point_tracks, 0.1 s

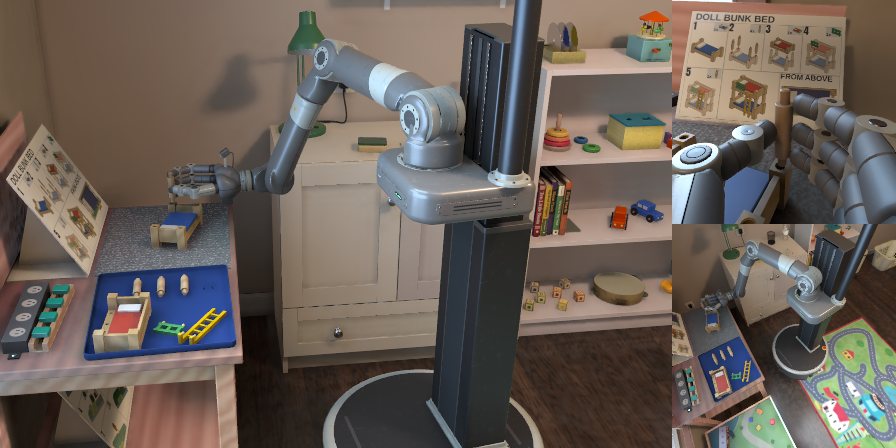R -440 -104 2167, -97 9 -21, -23 -41 88, 13, tips 0 -19 175, 30 17 178, 0 17 178, -30 18 178. Base. Camera 933, 1 -91 -42
0: (219.5, 182.1, 2.193)
1: (176.2, 187.7, 2.153)
2: (175.6, 183.4, 2.182)
3: (0.000, -0.019, 0.175)
4: (0.030, 0.017, 0.178)
5: (0.000, 0.017, 0.178)
6: (-0.030, 0.018, 0.178)
base: (0.000, 0.000, 0.000)

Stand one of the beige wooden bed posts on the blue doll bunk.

0: (218.9, 182.8, 2.192)
1: (175.4, 187.5, 2.157)
2: (175.0, 184.9, 2.175)
3: (0.000, -0.013, 0.173)
4: (0.030, 0.013, 0.176)
5: (0.000, 0.014, 0.177)
6: (-0.030, 0.015, 0.177)
